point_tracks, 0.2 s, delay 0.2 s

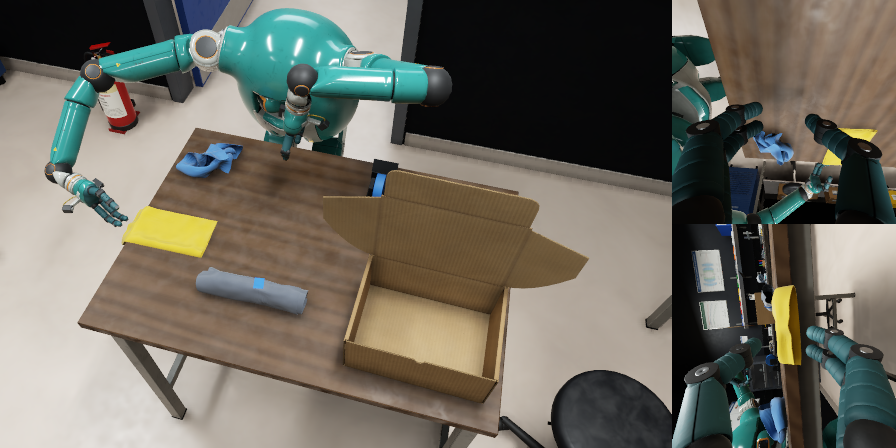R -604 -30 1493, 82 51 -25, -9 55 83, 50, tips 0 -34 146, 12 33 147, -12 33 147. L -120 -203 1410, -19 51 84, -27 79 -55, 47, tips 0 32 146, 12 -31 147, -12 -31 147. Base. Camera 1184, 1 -60 -80
0: (85.7, 190.5, 1.523)
1: (113.1, 204.9, 1.464)
2: (119.4, 219.1, 1.522)
3: (0.000, -0.034, 0.146)
4: (0.012, 0.033, 0.147)
5: (-0.012, 0.033, 0.147)
10: (295.1, 114.0, 1.310)
11: (285.1, 154.6, 1.392)
12: (293.1, 136.3, 1.428)
13: (0.000, 0.032, 0.146)
14: (0.012, -0.031, 0.147)
15: (-0.012, -0.031, 0.147)
base: (0.000, 0.000, 0.000)

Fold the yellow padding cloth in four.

0: (89.0, 196.4, 1.521)
1: (117.9, 208.5, 1.462)
2: (124.6, 223.6, 1.522)
3: (0.000, -0.036, 0.146)
4: (0.012, 0.035, 0.147)
5: (-0.012, 0.034, 0.147)
10: (295.1, 114.0, 1.310)
11: (285.0, 154.7, 1.392)
12: (293.1, 136.3, 1.428)
13: (0.000, 0.033, 0.146)
15: (-0.012, -0.032, 0.147)
